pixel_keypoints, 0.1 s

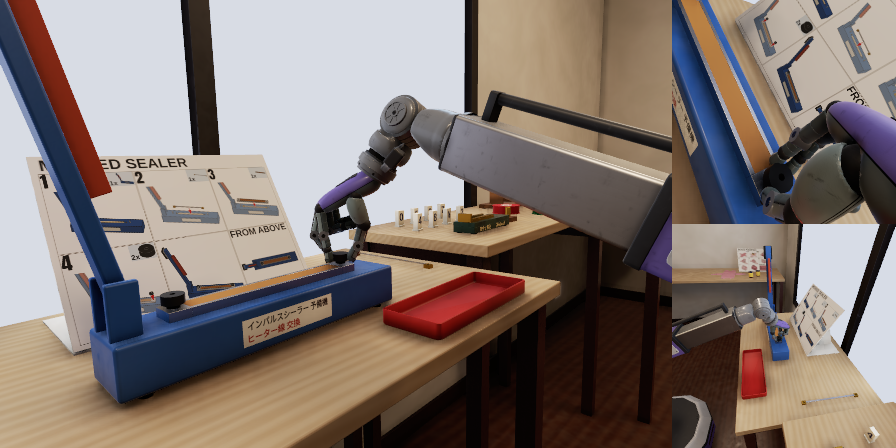R 7 47 694, 5 99 14, -98 2 20, 20, tips 16 30 122, 24 65 123, 6 66 122, -8 29 73, -16 31 63. Base. Camera 236, -4 -99 -13

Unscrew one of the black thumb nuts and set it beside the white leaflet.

R500430503517541501490541501t500499500i500501500m500500500r500500501l499500501
